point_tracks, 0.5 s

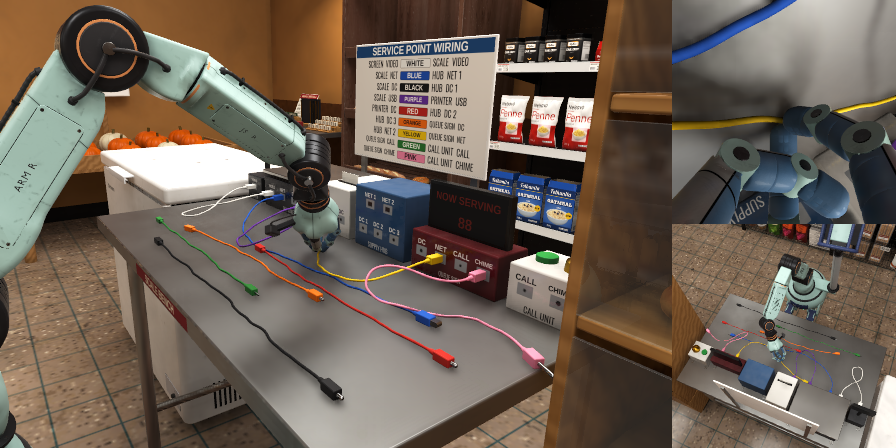R -34 50 1046, 4 62 79, 7 -79 61, 12, tips 0 28 103, 8 4 147, -5 2 146. Base. Camera 1153, 1 -96 -28
0: (314.1, 210.4, 0.952)
1: (317.8, 253.2, 1.037)
2: (319.2, 240.8, 1.056)
3: (0.000, 0.028, 0.103)
4: (0.008, 0.004, 0.147)
5: (-0.005, 0.002, 0.146)
base: (0.000, 0.000, 0.000)

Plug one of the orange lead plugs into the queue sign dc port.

0: (314.5, 211.0, 0.952)
1: (318.2, 253.3, 1.037)
2: (319.4, 241.9, 1.055)
4: (0.002, 0.002, 0.145)
5: (-0.005, 0.002, 0.145)
